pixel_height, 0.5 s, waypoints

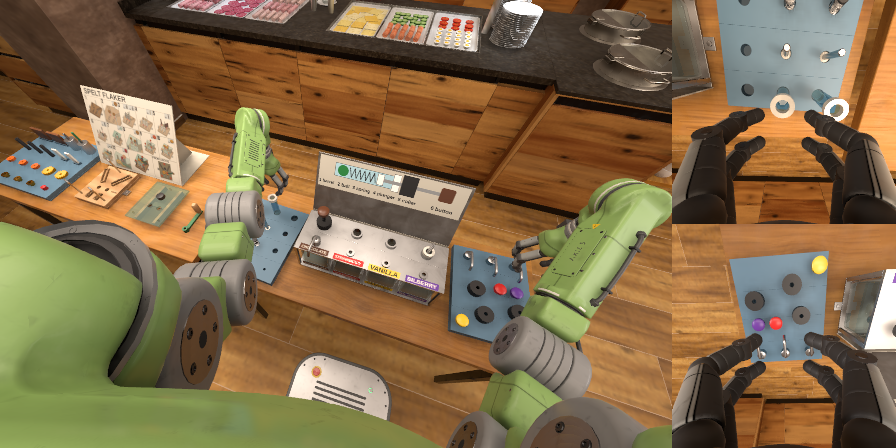R 494 597 262, 0 100 0, -95 0 32, 46, tips 18 -31 147, 18 31 146, -18 31 146, -18 -31 146. L -226 681 598, 0 100 0, -95 0 32, 44, tips 18 30 146, 18 -30 146, -18 -30 147, -18 30 147. Base. Camera 833, 0 84 55, 100 0 0

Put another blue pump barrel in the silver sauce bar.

R531265236500500500501t500500500i500501500m500501500r500499500 L274193116500500500501t500500500i500500500m500500500r500500500 B500500500
